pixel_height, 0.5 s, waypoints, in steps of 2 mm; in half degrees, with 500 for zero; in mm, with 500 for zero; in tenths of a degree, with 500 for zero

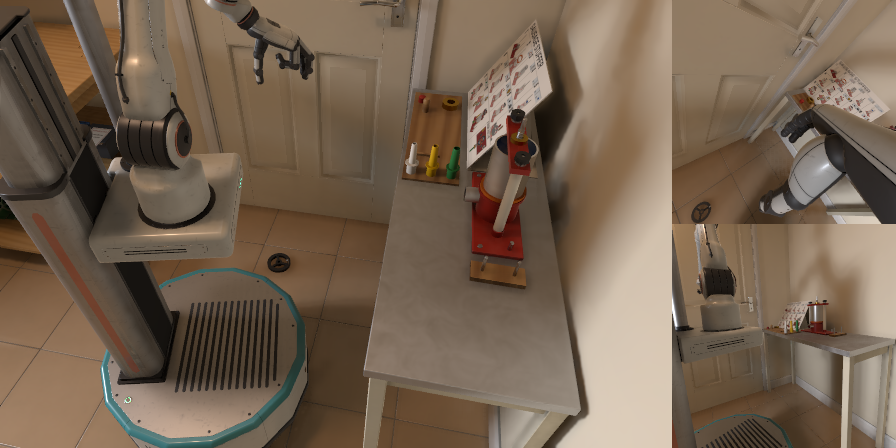R -167 708 1323, 0 100 0, 96 0 29, 114, tips 21 -1 177, 34 134 178, 9 134 178, -14 57 94, -31 55 84. Base. Camera 1594, -1 71 70, 100 1 0

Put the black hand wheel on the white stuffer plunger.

R281074443500500500501t500500500i500500500m500500500r500500500l500500500 B503460599
